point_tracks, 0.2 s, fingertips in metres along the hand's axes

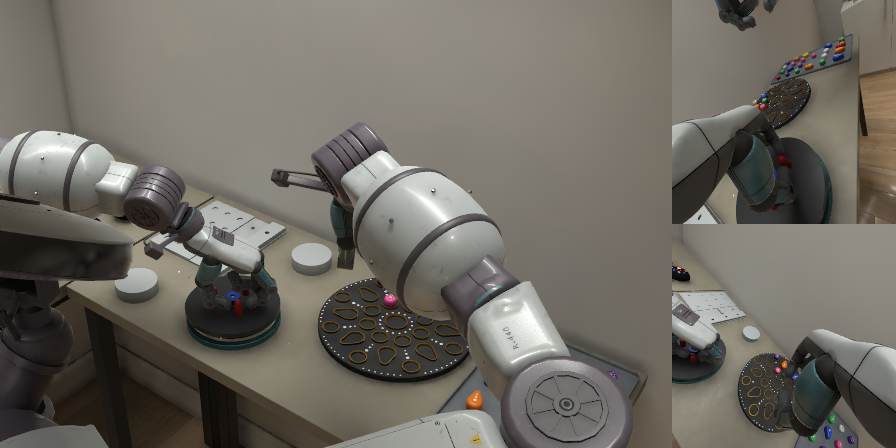R 27 47 1275, -2 85 53, 26 -51 82, 13, tips 24 35 133, 26 82 135, 9 54 93. L -169 146 1454, 4 84 54, -100 8 -6, 12, tips 24 -35 133, 26 -80 135, 8 -54 87. Camera 962, 2 -84 -54
0: (354.7, 185.9, 1.211)
1: (350.0, 259.5, 1.262)
2: (355.1, 248.0, 1.289)
3 thumb: (0.024, 0.035, 0.133)
4 index: (0.026, 0.082, 0.135)
5 middle: (0.009, 0.054, 0.093)
10: (231.4, 249.7, 1.389)
11: (229.5, 306.6, 1.453)
12: (247.6, 305.1, 1.455)
13 thumb: (0.024, -0.035, 0.133)
14 index: (0.026, -0.080, 0.135)
15 middle: (0.008, -0.054, 0.087)

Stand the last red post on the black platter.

0: (354.7, 186.0, 1.211)
1: (349.9, 259.6, 1.262)
2: (355.0, 248.0, 1.289)
4 index: (0.025, 0.081, 0.136)
5 middle: (0.009, 0.055, 0.093)
10: (230.9, 245.6, 1.384)
11: (229.1, 302.9, 1.449)
12: (247.1, 301.3, 1.450)
13 thumb: (0.024, -0.036, 0.133)
14 index: (0.026, -0.081, 0.135)
15 middle: (0.008, -0.054, 0.091)
